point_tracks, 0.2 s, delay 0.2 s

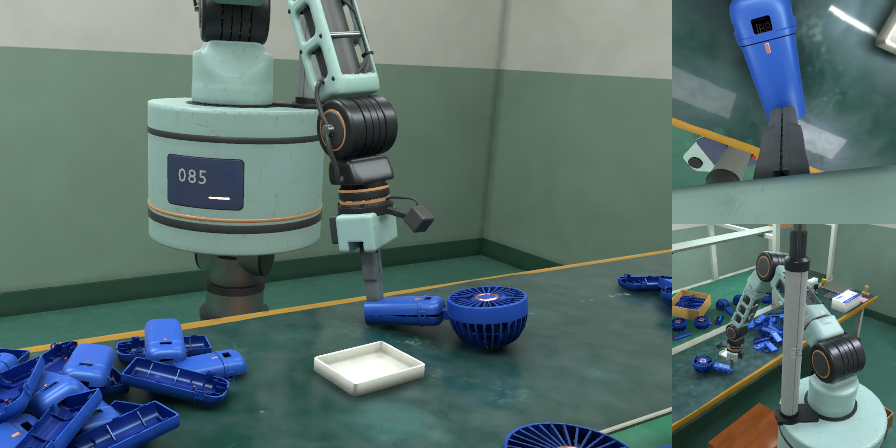R 51 108 922, 11 98 15, -40 18 -90, 0. Camera 1077, 5 -97 -22
0: (365.5, 215.3, 0.904)
1: (378.1, 306.2, 0.931)
2: (372.6, 310.7, 0.913)

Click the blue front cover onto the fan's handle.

0: (364.4, 228.6, 0.908)
1: (375.6, 318.2, 0.937)
2: (369.9, 323.2, 0.919)
